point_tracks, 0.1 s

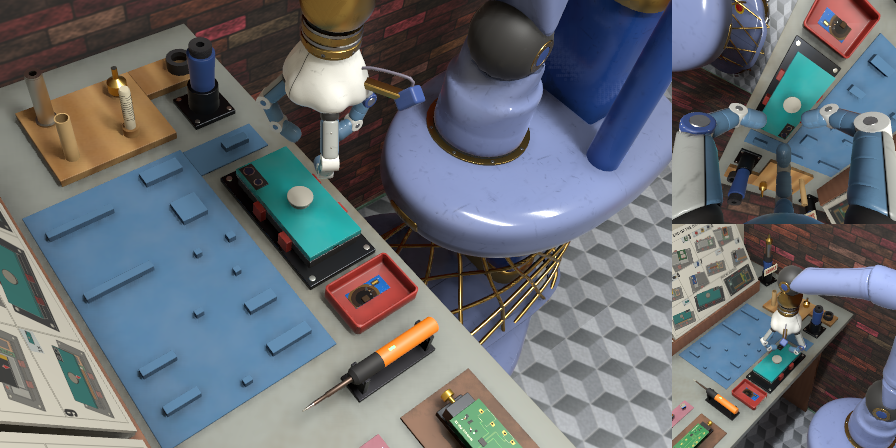R -21 -87 806, -11 61 79, -78 44 -44, 42, tips 0 -29 132, 25 14 133, -25 14 133. Camera 707, 10 -60 -79
0: (326.7, 64.1, 0.712)
1: (337.9, 136.2, 0.820)
2: (294.3, 157.7, 0.792)
3: (0.000, -0.029, 0.132)
4: (0.025, 0.014, 0.133)
5: (-0.025, 0.014, 0.133)

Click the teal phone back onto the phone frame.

0: (339.2, 41.2, 0.699)
1: (349.5, 117.0, 0.808)
2: (305.4, 138.6, 0.780)
3: (0.000, -0.030, 0.132)
4: (0.026, 0.014, 0.133)
